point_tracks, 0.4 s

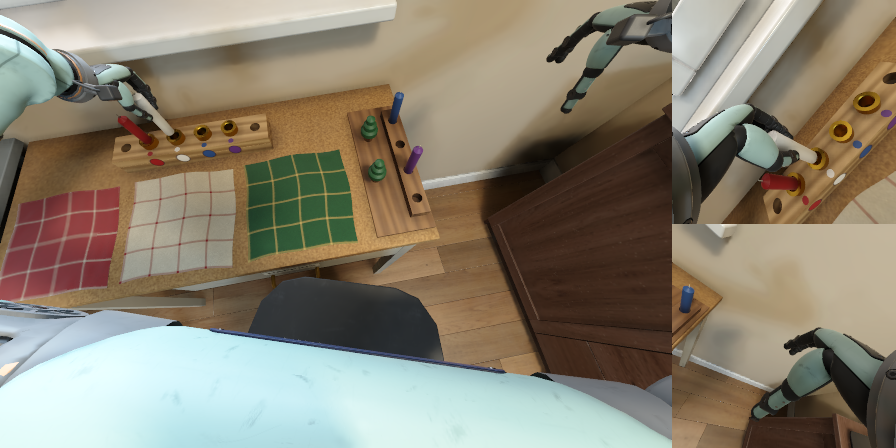R 337 -215 352, 3 32 95, 12 -94 31, 81, tips 13 -10 103, 18 89 104, 3 90 105. L -373 -226 472, 4 32 95, 5 95 -32, 12, tips 12 -27 104, 17 -53 105, 3 -51 105. Base. Head 7 59. Camera 1260, -3 -32 -95
0: (666.3, -28.3, 0.239)
1: (567.8, 104.9, 0.337)
2: (556.0, 54.1, 0.368)
3: (0.013, -0.010, 0.103)
4: (0.018, 0.089, 0.104)
5: (0.003, 0.090, 0.105)
10: (85.9, 48.2, 0.358)
11: (146.4, 116.0, 0.467)
12: (149.7, 103.2, 0.477)
13: (0.012, -0.027, 0.104)
14: (0.017, -0.053, 0.105)
15: (0.003, -0.051, 0.105)
base: (0.000, 0.000, 0.000)
head: (0.127, 1.033)

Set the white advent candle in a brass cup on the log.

0: (666.5, -28.2, 0.239)
1: (567.9, 105.0, 0.337)
2: (556.1, 54.1, 0.368)
10: (87.5, 49.9, 0.360)
11: (147.8, 114.4, 0.471)
12: (149.8, 106.5, 0.477)
13: (0.013, -0.042, 0.099)
14: (0.017, -0.043, 0.102)
15: (0.004, -0.046, 0.103)
